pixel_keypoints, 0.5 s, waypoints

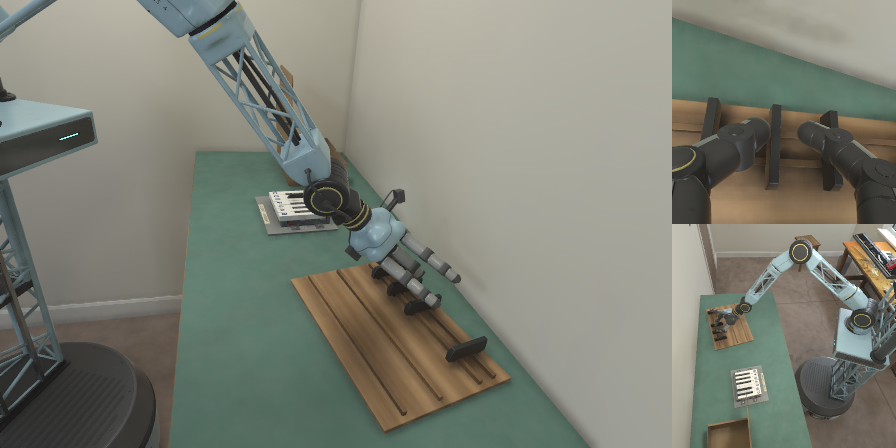R 154 93 861, 62 57 53, 44 30 -85, 22, tips 0 -24 176, 30 125 157, 0 22 178, -30 125 157. Base. Camera 555, 10 -88 -47

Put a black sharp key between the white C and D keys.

R536536516561573519574587513t500499500i500500500m500500500r500500500 B500500500
